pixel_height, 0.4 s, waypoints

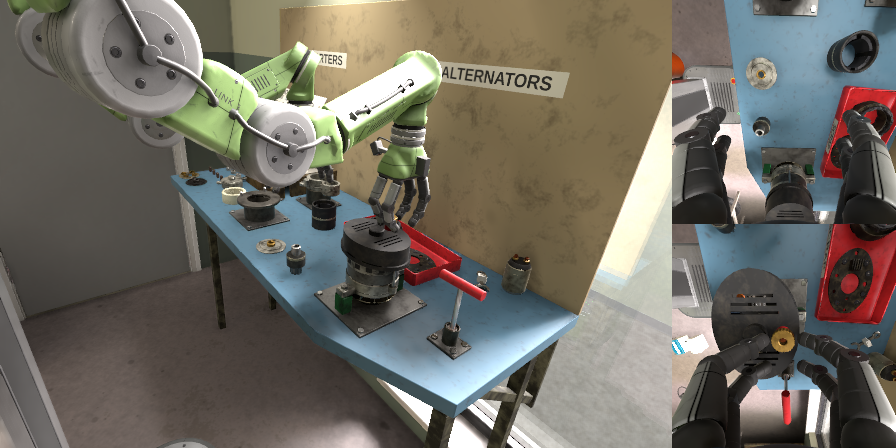R 132 309 675, 0 100 0, 81 0 59, 31, tips 18 -24 147, 18 23 146, -18 23 146, -18 -23 147. L -73 305 870, 0 100 0, 82 0 57, 126, tips 19 74 147, 18 -73 147, -18 -73 147, -18 74 147. Base. Camera 500, 2 43 90, 100 -4 0

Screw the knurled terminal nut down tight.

R399215191500391500501t500500500i500501500m500500500r500500500 L299179195500500500500t500500500i500500500m500500500r500501500 B500500500
